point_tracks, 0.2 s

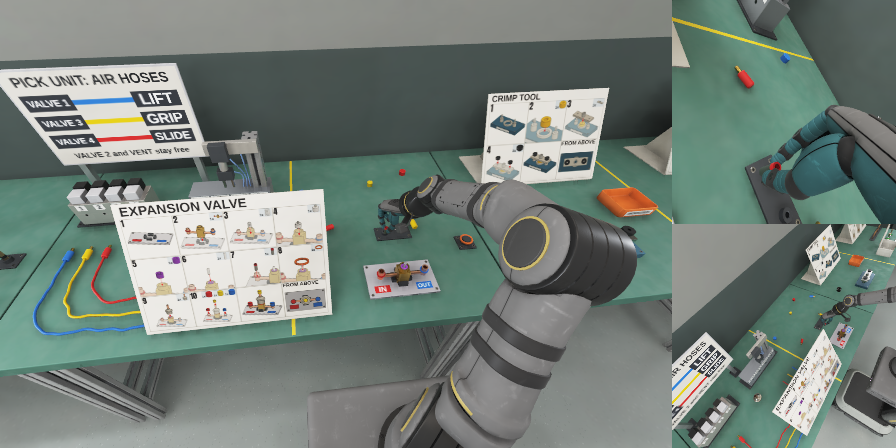R 136 9 787, 0 68 73, -56 -61 56, 0, tips 13 29 105, 14 48 105, 5 37 60. Base. Camera 656, 0 -69 -72
0: (391.8, 192.6, 0.699)
1: (388.0, 228.7, 0.781)
2: (382.9, 224.1, 0.793)
3: (0.013, 0.029, 0.105)
4: (0.014, 0.048, 0.105)
5: (0.005, 0.037, 0.060)
base: (0.000, 0.000, 0.000)

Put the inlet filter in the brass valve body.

0: (390.6, 211.4, 0.641)
1: (386.9, 248.2, 0.723)
2: (380.7, 243.6, 0.733)
3: (0.013, 0.032, 0.104)
4: (0.014, 0.045, 0.104)
